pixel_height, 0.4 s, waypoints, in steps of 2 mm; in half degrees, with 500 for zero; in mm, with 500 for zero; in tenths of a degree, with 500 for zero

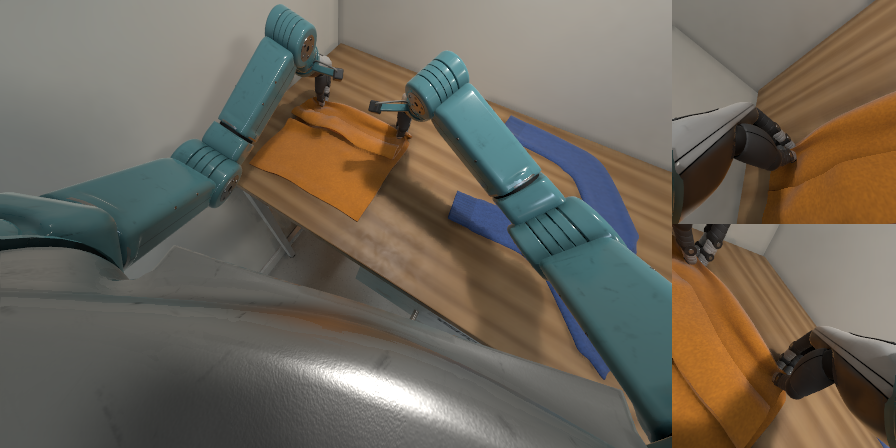R 161 420 433, 0 100 1, 24 -1 97, 2, tips 17 42 121, 22 60 124, 4 60 124. L -36 417 552, 1 100 1, -24 2 -97, 0, tips 15 -40 124, 21 -55 127, 4 -56 126. Base. Camera 1286, 0 91 40, 100 0 0

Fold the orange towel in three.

R399134432499500500498t501516494i498484494m501493498 L321100433499500500501t503474488i498522490m501511495
